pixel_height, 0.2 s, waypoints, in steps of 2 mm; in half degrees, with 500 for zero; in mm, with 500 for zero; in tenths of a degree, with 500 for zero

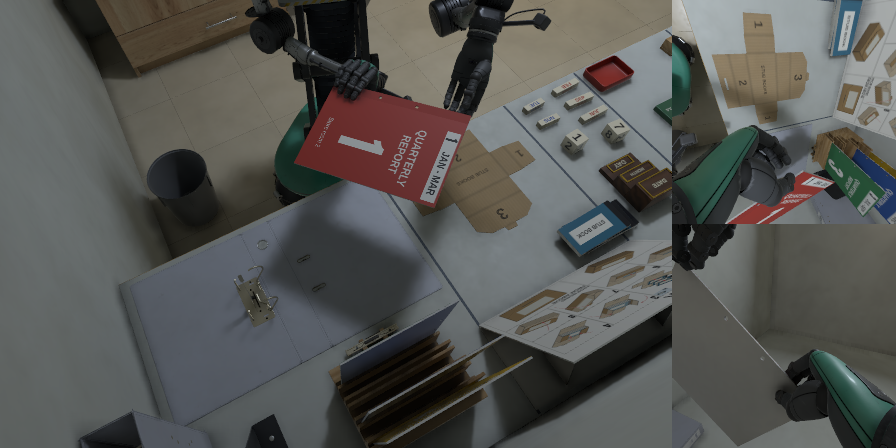R -6 773 713, -47 -18 -86, 20 -98 9, 0, tips 16 46 122, 21 58 124, 6 55 125, -11 53 121, -27 55 109. L 223 751 659, -42 7 -90, -11 -99 -3, 13, tips 16 -36 122, 21 -62 124, 4 -65 124, -12 -65 122, -27 -68 109. Base. Camera 1824, -4 88 47, 100 5 0

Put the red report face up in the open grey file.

R350098526499499499501t501536476i498471483m499488493r500491496l501499500 L454117536499499500506t499505502i500499501m500500501r500500500l500501500 B501500500
